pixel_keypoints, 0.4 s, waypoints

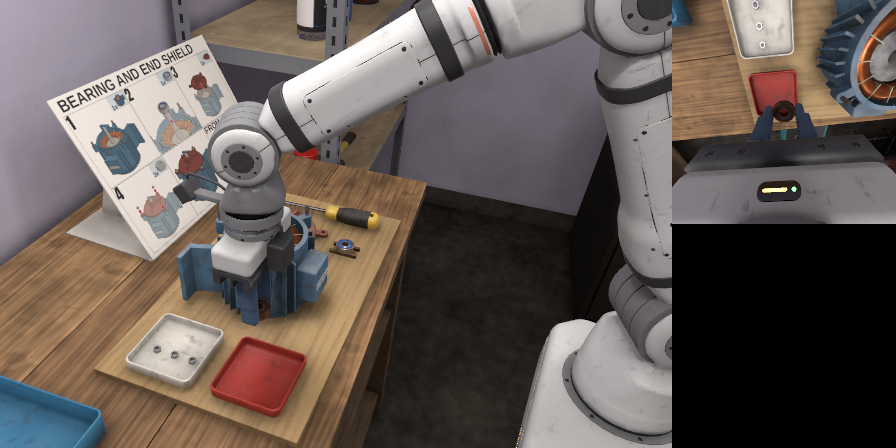R -99 101 670, -4 82 58, 34 -53 78, 31. Camera 602, 5 -82 -57

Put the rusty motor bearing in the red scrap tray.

R418590529418702544425686508
